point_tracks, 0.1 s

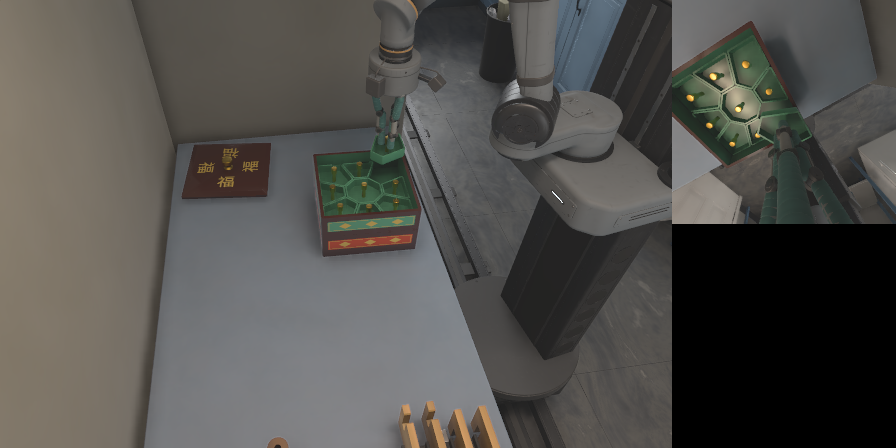R 113 -184 1110, 0 68 73, -35 -68 64, 12. Base. Camera 856, 0 -69 -73
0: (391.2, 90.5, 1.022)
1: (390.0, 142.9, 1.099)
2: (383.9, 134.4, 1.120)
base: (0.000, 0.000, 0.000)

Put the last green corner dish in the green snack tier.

0: (390.8, 95.3, 1.025)
1: (389.7, 147.0, 1.102)
2: (384.1, 139.5, 1.121)
